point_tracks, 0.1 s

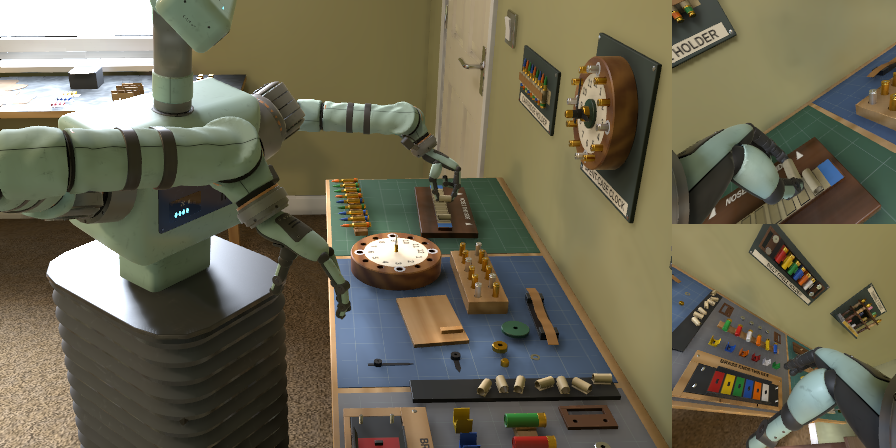R -34 91 932, 1 91 42, 87 19 -44, 81, tips 13 -10 103, 18 89 104, 3 90 105. L 257 -63 1730, -1 99 11, -100 -1 3, 10, tips 13 -22 104, 13 -51 105, 5 -37 55. Base. Camera 753, -1 -91 -42
0: (305.5, 208.1, 0.882)
1: (274.4, 286.4, 0.954)
2: (343.2, 305.5, 0.910)
3: (0.013, -0.010, 0.103)
4: (0.018, 0.089, 0.104)
5: (0.003, 0.090, 0.105)
10: (446.4, 144.1, 1.716)
11: (438.9, 195.8, 1.731)
12: (451.6, 195.9, 1.730)
13: (0.013, -0.022, 0.104)
14: (0.013, -0.051, 0.105)
15: (0.005, -0.037, 0.055)
base: (0.000, 0.000, 0.000)

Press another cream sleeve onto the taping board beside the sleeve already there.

0: (305.9, 208.4, 0.882)
1: (274.8, 286.7, 0.954)
2: (343.6, 305.8, 0.910)
10: (444.9, 152.7, 1.732)
11: (439.4, 203.9, 1.747)
12: (448.0, 204.0, 1.746)
13: (0.014, -0.028, 0.103)
14: (0.014, -0.047, 0.104)
15: (0.005, -0.037, 0.056)
